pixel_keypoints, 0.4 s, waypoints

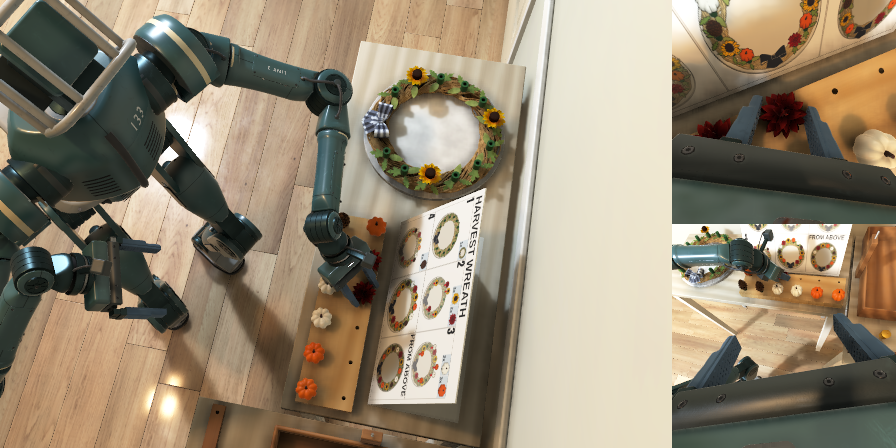R -318 99 1265, 77 12 63, 18 91 -39, 110. L 61 147 1559, 41 68 61, -72 65 -24, 50. Base. Camera 2336, -2 -36 -93

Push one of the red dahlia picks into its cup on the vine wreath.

R253575500 L504524460516596462538565462 B500500500
